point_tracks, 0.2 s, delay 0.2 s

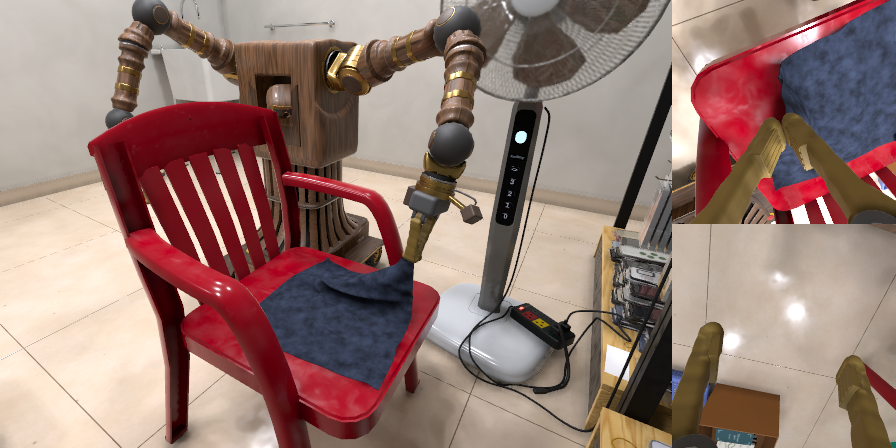R -577 -83 1066, 0 91 42, 83 23 -50, 100. L 145 56 686, -24 92 32, -57 13 -81, 0. Camera 826, 0 -91 -42
0: (128.2, 154.1, 1.015)
1: (127.0, 190.6, 1.096)
2: (149.9, 198.6, 1.035)
10: (432.8, 192.8, 0.648)
11: (409.9, 253.8, 0.678)
12: (414.2, 251.7, 0.694)

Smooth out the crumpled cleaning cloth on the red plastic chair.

0: (128.3, 154.1, 1.015)
1: (127.0, 190.6, 1.096)
2: (149.9, 198.6, 1.035)
10: (423.5, 188.3, 0.620)
11: (405.5, 256.4, 0.624)
12: (406.5, 254.9, 0.643)
